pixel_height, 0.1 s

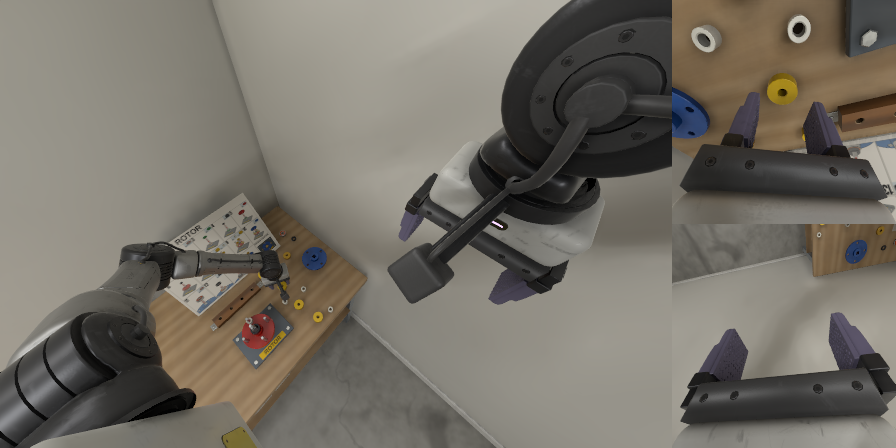R 126 218 110, 0 100 0, -74 0 67, 94. L -228 903 322, 0 100 0, -94 0 -34, 52. Base. Camera 960, 0 83 55, 100 0 0

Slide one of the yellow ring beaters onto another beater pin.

R455251742500500500500 L279280050500502500500 B500500500
